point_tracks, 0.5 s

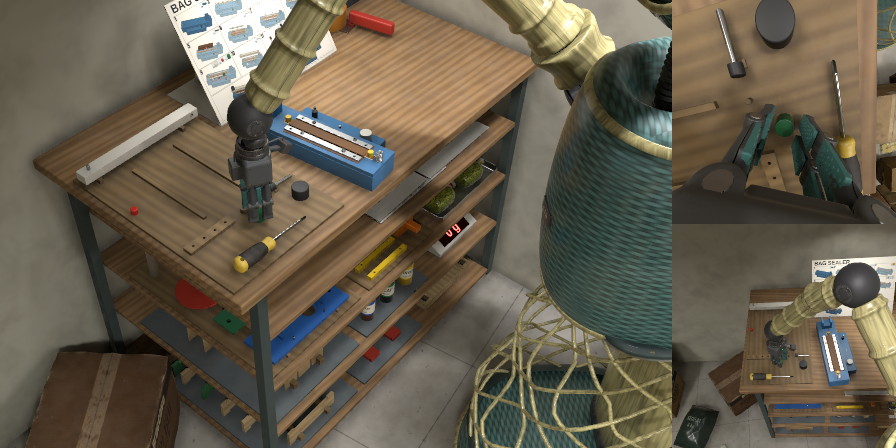R -163 -38 1793, -1 71 70, 33 66 -67, 34. Base. Camera 1276, 0 -71 -70
0: (252.7, 160.3, 1.709)
1: (252.7, 196.2, 1.811)
2: (259.8, 213.3, 1.775)
base: (0.000, 0.000, 0.000)

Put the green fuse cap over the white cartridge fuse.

0: (253.6, 162.4, 1.713)
1: (254.6, 200.4, 1.810)
2: (259.7, 212.8, 1.784)
